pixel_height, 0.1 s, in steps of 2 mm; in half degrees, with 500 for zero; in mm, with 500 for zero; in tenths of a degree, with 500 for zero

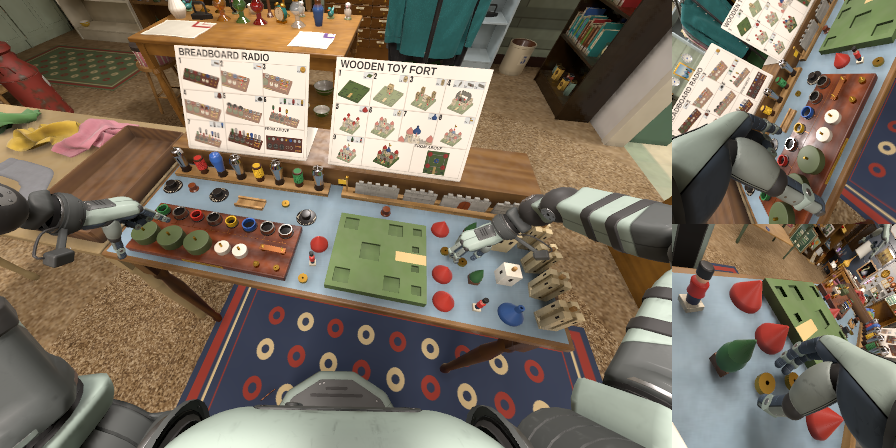R 347 608 335, 0 100 -1, -100 0 -6, 36, tips 13 15 105, 20 63 106, 5 64 105, -9 34 56. L -381 423 283, 0 100 0, -52 0 -86, 61, tips 12 11 103, 13 -89 104, 5 -36 62, -9 -34 55. Base. Camera 1398, 0 80 59, 100 0 0

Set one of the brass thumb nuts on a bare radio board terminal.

R462259389500500500499t500500500i500500500m500499500r500501500 L144235487500500500501t500500500i500499500m500500500r500500500
